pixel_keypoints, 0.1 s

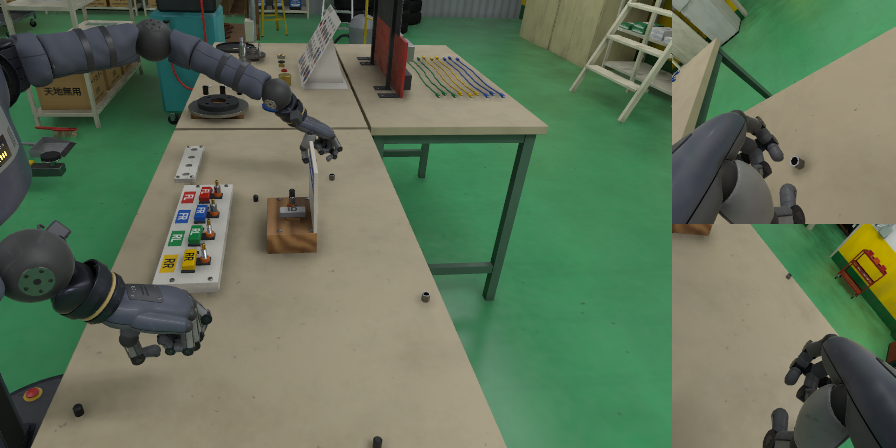R -213 168 660, 2 84 55, 88 -28 39, 15, tips 17 26 106, 17 68 108, 7 44 74, -10 40 66, -21 39 59. L -40 -161 1337, 1 84 54, -94 19 -29, 14, tips 17 -26 106, 17 -67 108, 6 -44 74, -10 -40 66, -21 -40 59. Base. Camera 621, 3 -85 -52

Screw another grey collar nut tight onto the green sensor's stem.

R318585500327696501349683499t500499501i500500500m500500500r500500500l500500500 L490351520484415518498412521t500500500i499501500m500500500r500500500l500500499 B500500500
